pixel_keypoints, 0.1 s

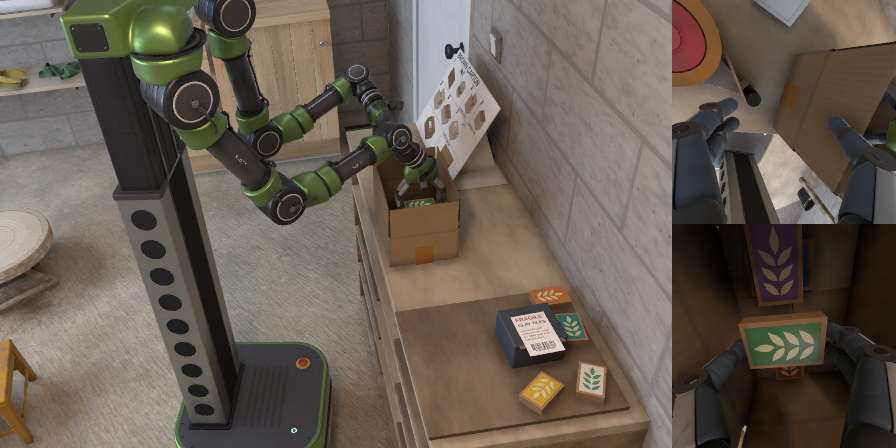R 231 -51 1830, 7 79 61, -99 12 -4, 79, tips 0 -48 145, 12 49 147, -12 48 147. L 165 -213 1956, 36 91 22, 29 11 -95, 99, tips 0 59 145, 12 -58 146, -12 -58 147. Base. Camera 1193, -8 -79 -61

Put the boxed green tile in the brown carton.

R583440517597490516568495517t500512500i500490500m500490500 L541332500564390498547390502t500500500i500500501m500500500 B500500500
